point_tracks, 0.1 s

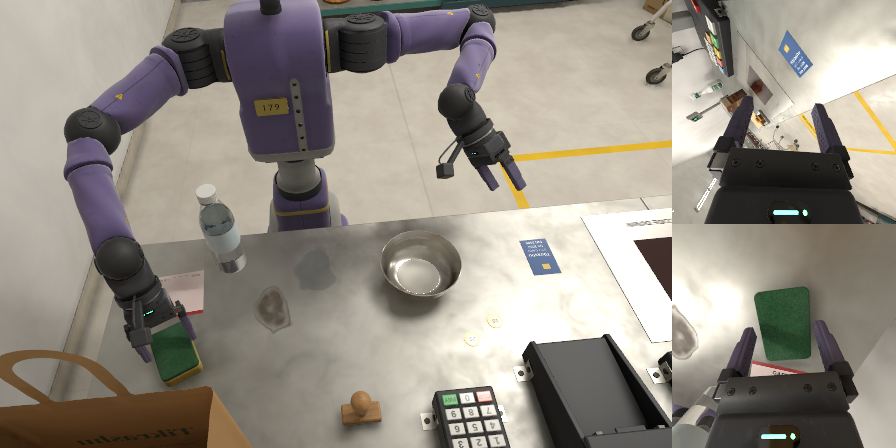R -283 201 779, 23 84 49, -87 40 -28, 68. L 315 -76 861, 57 79 22, -28 -7 96, 68. Camera 766, -5 -64 -76
0: (135.9, 287.3, 0.720)
1: (192.3, 330.0, 0.791)
2: (141.8, 354.8, 0.766)
10: (471.7, 128.4, 0.834)
11: (489.8, 182.8, 0.903)
12: (519.7, 181.9, 0.819)

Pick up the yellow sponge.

0: (139.8, 293.2, 0.733)
1: (194.9, 334.8, 0.804)
2: (145.3, 359.3, 0.779)
10: (471.7, 128.4, 0.834)
11: (489.8, 182.7, 0.903)
12: (519.8, 181.9, 0.819)
